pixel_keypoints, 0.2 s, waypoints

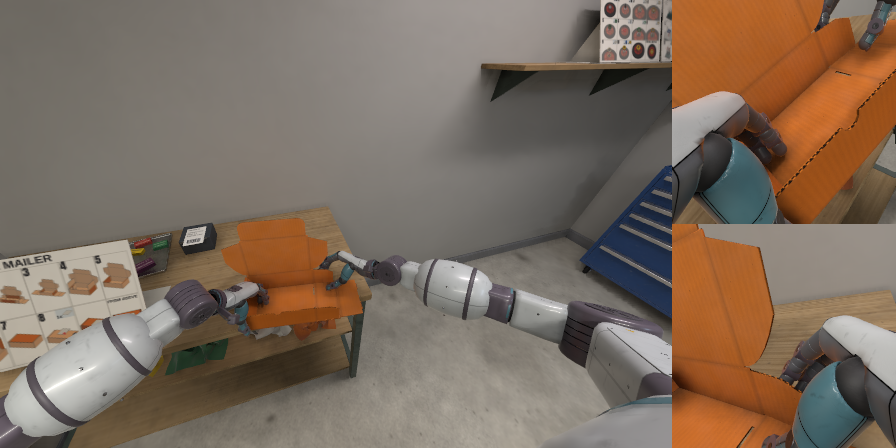R -34 197 835, -73 63 27, -34 -68 65, 53, tips 21 21 153, 30 94 155, 6 94 155. L -261 292 732, 10 80 59, -24 59 -77, 88, tips 23 -3 153, 30 -111 155, 6 -111 153. Base. Head -15 37. Camera 1535, 0 -80 -60

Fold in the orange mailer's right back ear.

R518554481498597487492568498t500499500i500500500m500500500 L407600515410661501428614514t499500500i500499500m500496502 B500500500
